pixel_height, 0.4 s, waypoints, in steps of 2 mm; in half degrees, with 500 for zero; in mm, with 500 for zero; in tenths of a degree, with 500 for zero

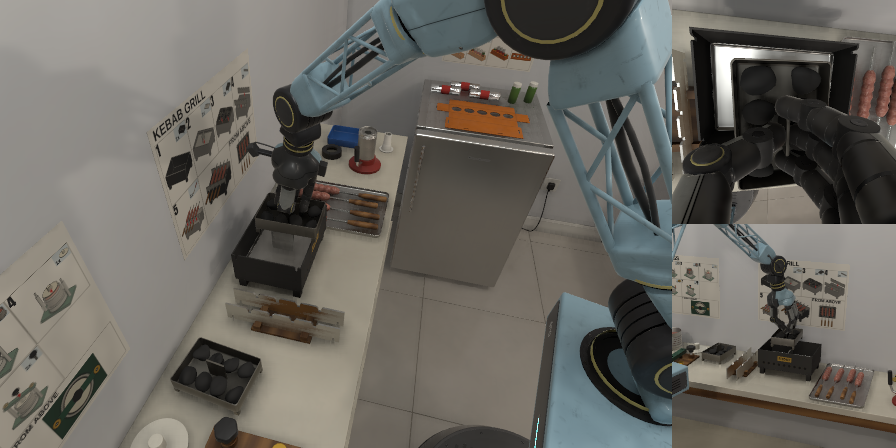R -79 595 742, -12 97 21, 23 -17 96, 0, tips 0 -10 175, 30 0 176, 0 12 179, -30 2 177. Base. Camera 1658, 3 66 75, 100 -4 0

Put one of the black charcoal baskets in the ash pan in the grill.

R288188526501502500500t500509495i500501501m500484493r500500500 B500500500
